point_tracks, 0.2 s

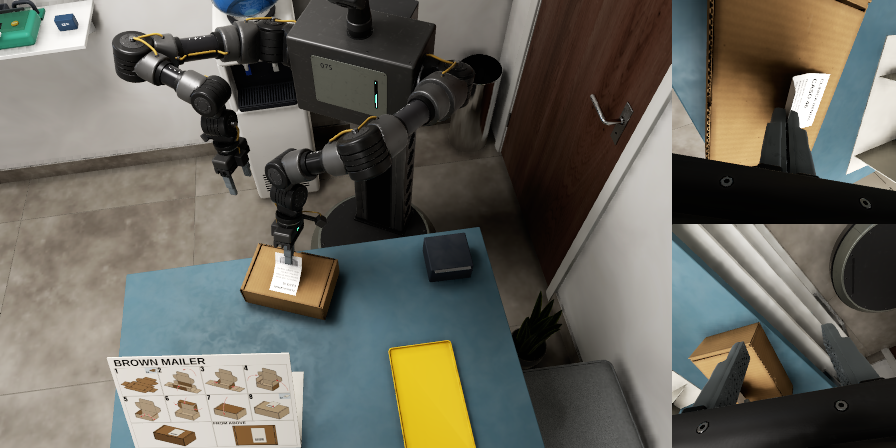R -271 -121 1615, 14 67 73, 40 -71 58, 70. L -128 95 1557, -4 82 57, -27 54 -80, 0. Base. Camera 1489, -7 -53 -84
0: (227.8, 147.8, 1.528)
1: (231.3, 191.0, 1.589)
2: (247.1, 170.0, 1.641)
10: (288.0, 221.7, 1.489)
11: (286.9, 260.0, 1.549)
12: (289.4, 255.7, 1.565)
base: (0.000, 0.000, 0.000)

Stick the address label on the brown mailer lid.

0: (227.8, 147.6, 1.528)
1: (231.3, 190.9, 1.589)
2: (247.1, 169.9, 1.641)
10: (290.0, 222.6, 1.511)
11: (288.8, 260.4, 1.571)
12: (291.2, 256.1, 1.588)
